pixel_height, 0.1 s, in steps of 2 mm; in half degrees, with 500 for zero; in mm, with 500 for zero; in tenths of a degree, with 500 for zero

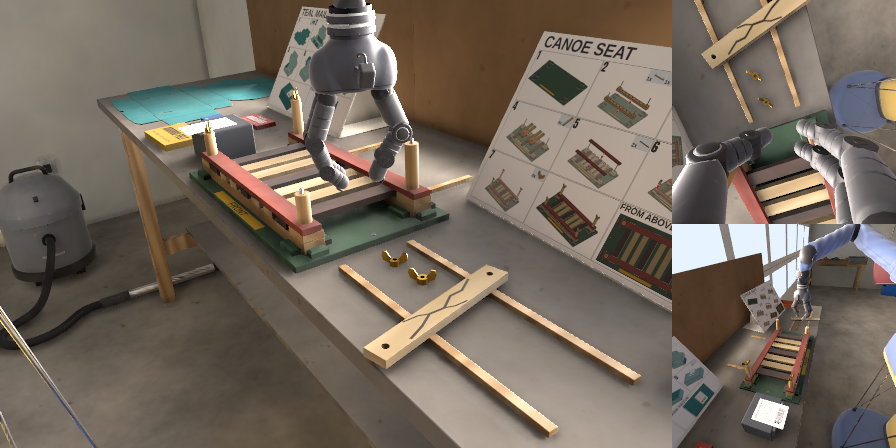R 8 282 753, -2 100 0, -99 -2 -13, 30, tips 0 -27 177, 15 25 178, -15 25 178. Base. Camera 1244, -3 43 90, 100 8 0

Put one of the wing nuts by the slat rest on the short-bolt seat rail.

R373174478500464499501t500500499i500501500m500500500 B500500500
